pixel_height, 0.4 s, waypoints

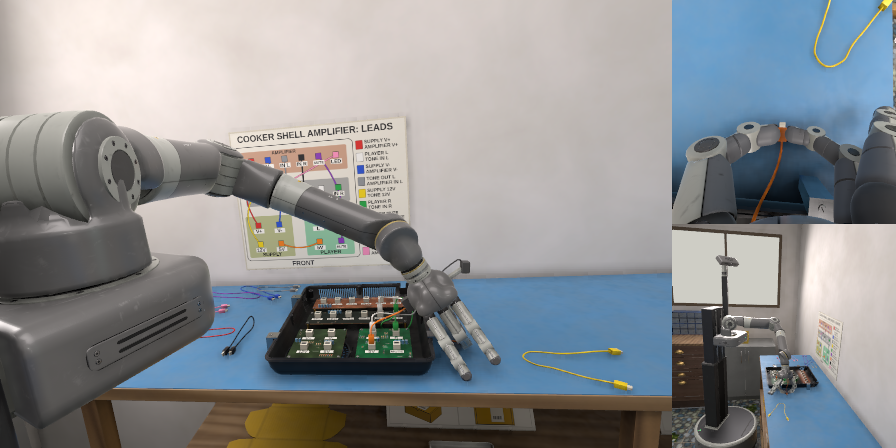R 247 426 745, 51 86 -6, -6 -3 -100, 5, tips 0 -17 157, 30 118 163, 0 11 159, -30 124 158. Base. Camera 437, -2 19 98, 100 8 0

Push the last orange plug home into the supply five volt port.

R463338012503499499495t500506497i500492506m500491496r500488510 B500500500
